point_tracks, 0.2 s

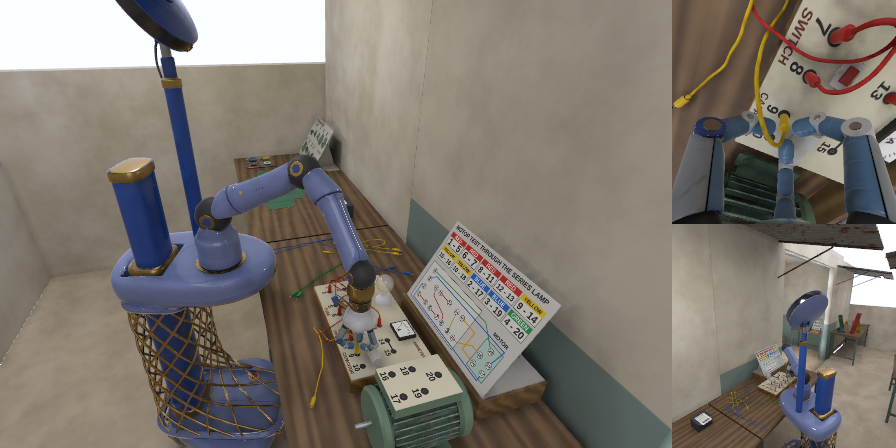R 62 348 1084, -1 88 48, 96 -13 25, 19, tips 0 -19 133, 15 10 132, -13 10 131. Base. Camera 909, 1 -88 -48
0: (358.6, 313.1, 1.027)
1: (350.4, 346.6, 1.079)
2: (363.4, 343.7, 1.089)
3: (0.000, -0.019, 0.133)
4: (0.015, 0.010, 0.132)
5: (-0.013, 0.010, 0.131)
base: (0.000, 0.000, 0.000)

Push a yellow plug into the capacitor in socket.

0: (358.5, 312.9, 1.026)
1: (350.1, 346.5, 1.079)
2: (363.4, 343.5, 1.089)
4: (0.016, 0.009, 0.132)
5: (-0.016, 0.009, 0.132)
